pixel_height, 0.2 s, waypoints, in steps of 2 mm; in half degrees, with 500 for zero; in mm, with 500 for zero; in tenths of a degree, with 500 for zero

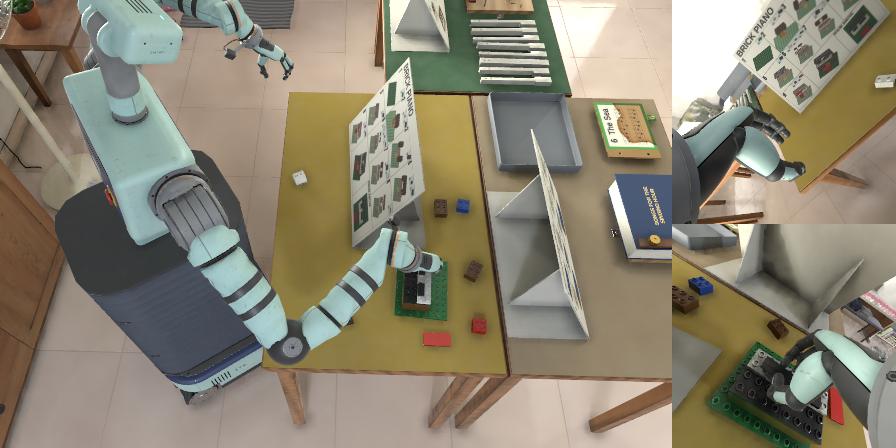R 211 1165 579, -3 97 26, 98 7 -16, 5, tips 15 26 91, 16 50 92, 6 37 58. L -165 1055 1113, 0 100 0, -100 0 5, 39, tips 12 -13 104, 18 -65 105, 3 -65 105. Base. Camera 2014, 0 86 52, 100 0 0

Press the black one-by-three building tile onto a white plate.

R421268420499498500497t500502499i500499499m500500500 L274074479500500500501t500500500i500499500m500499500 B501500500
